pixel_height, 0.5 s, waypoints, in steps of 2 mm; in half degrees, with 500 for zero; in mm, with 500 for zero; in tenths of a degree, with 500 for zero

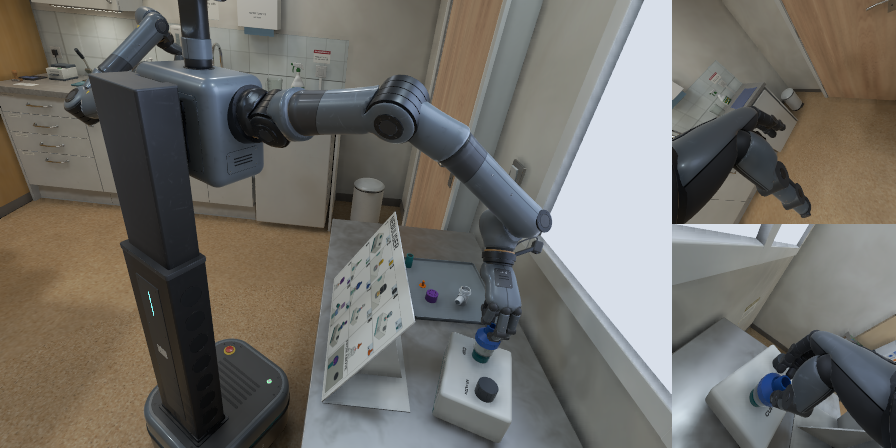R 385 546 549, -1 100 -1, -11 -1 -99, 27, tips 16 24 123, 25 67 125, 6 68 124, -13 42 58. L -536 262 1433, 0 100 0, -59 0 -81, 96, tips 17 13 122, 29 -106 123, 6 -107 125, -18 -107 121. Base. Camera 1526, 4 50 86, 100 -8 0

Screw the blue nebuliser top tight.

R492325490501387501495t501505500i500499500m500499500r500497508 L187080632500500500500 B500500500
